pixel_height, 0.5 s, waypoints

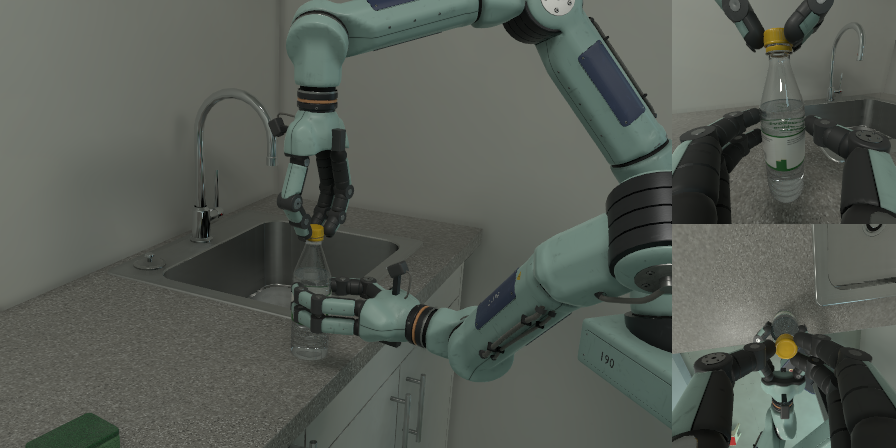R -23 337 1061, 0 100 0, 61 0 79, 19, tips 0 -21 176, 15 21 178, -15 19 178. L -14 448 1058, -81 0 59, 59 0 81, 52, tips 0 37 176, 15 -38 178, -15 -38 178. Camera 559, 1 30 95, 100 -3 0

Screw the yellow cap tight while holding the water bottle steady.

R313222224500501500503t500499500i500502500m500501500 L316291111500499500503t500501500i500499500m500499500
